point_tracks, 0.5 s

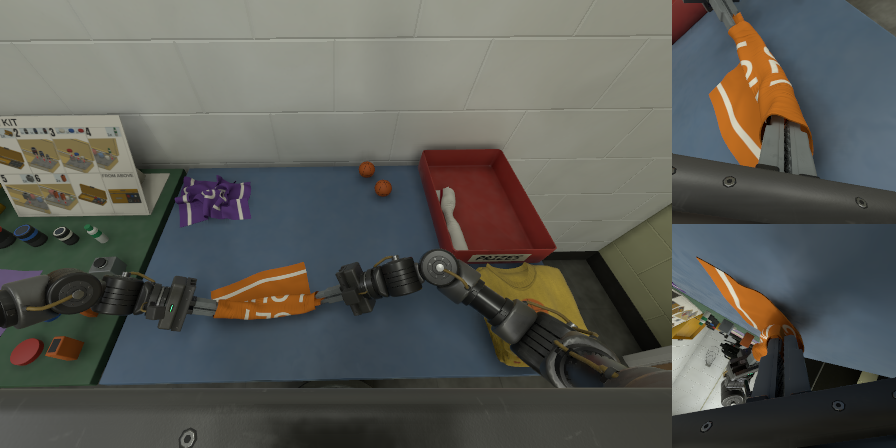R -34 182 683, -85 33 42, 41 91 12, 4. L -277 207 665, 84 29 45, -37 92 10, 3. Base. Head 0 54. Camera 1510, 0 -58 -81
0: (364.4, 285.1, 0.632)
1: (319.5, 292.1, 0.682)
2: (323.4, 300.4, 0.684)
10: (165.2, 300.4, 0.610)
11: (219.3, 312.6, 0.666)
12: (222.4, 304.1, 0.663)
base: (0.000, 0.000, 0.000)
head: (-0.001, 0.949)

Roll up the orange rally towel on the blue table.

0: (366.0, 299.9, 0.617)
1: (325.2, 309.3, 0.680)
2: (330.1, 316.2, 0.682)
10: (175.5, 311.9, 0.601)
11: (224.0, 327.9, 0.670)
12: (231.5, 315.2, 0.667)
head: (-0.002, 0.949)
